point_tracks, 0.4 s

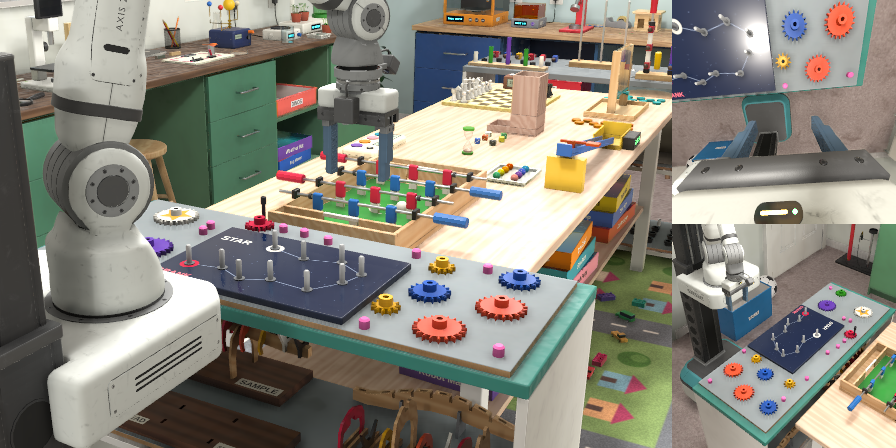R 32 -83 1291, 0 94 33, 87 16 -46, 77. Base. Camera 637, 0 -94 -34
0: (357.0, 87.7, 1.252)
1: (328.3, 163.5, 1.314)
2: (385.8, 172.0, 1.269)
base: (0.000, 0.000, 0.000)

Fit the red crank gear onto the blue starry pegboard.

0: (330.7, 76.8, 1.342)
1: (316.1, 149.7, 1.394)
2: (345.2, 153.9, 1.370)
